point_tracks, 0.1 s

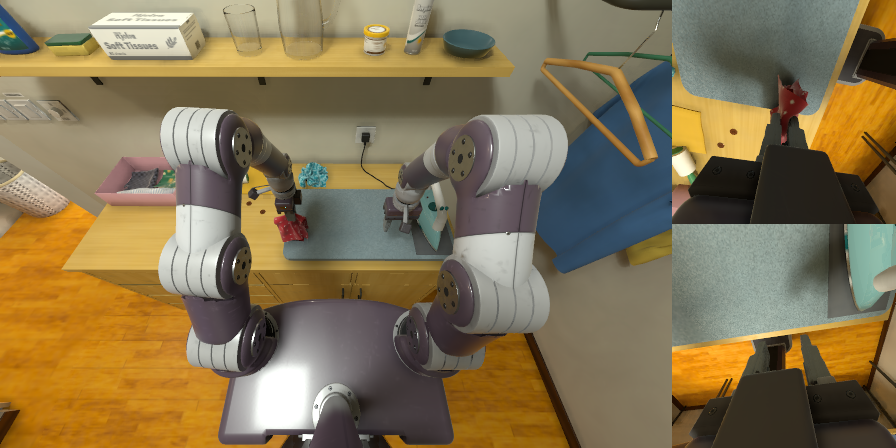R 188 8 716, 0 54 84, 100 -2 1, 46. L -151 -30 761, 0 53 85, 0 85 -53, 12. Base. Head 0 57. Camera 1679, 0 -54 -84
0: (403.1, 202.4, 0.615)
1: (383.3, 225.7, 0.716)
2: (403.9, 225.2, 0.717)
10: (283.7, 191.1, 0.659)
11: (290.2, 218.2, 0.752)
12: (291.2, 210.4, 0.769)
base: (0.000, 0.000, 0.000)
head: (0.001, 1.000)

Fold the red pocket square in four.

0: (403.0, 202.4, 0.615)
1: (383.3, 225.7, 0.716)
2: (403.9, 225.2, 0.717)
10: (284.4, 187.8, 0.646)
11: (291.0, 215.2, 0.740)
12: (291.8, 208.6, 0.755)
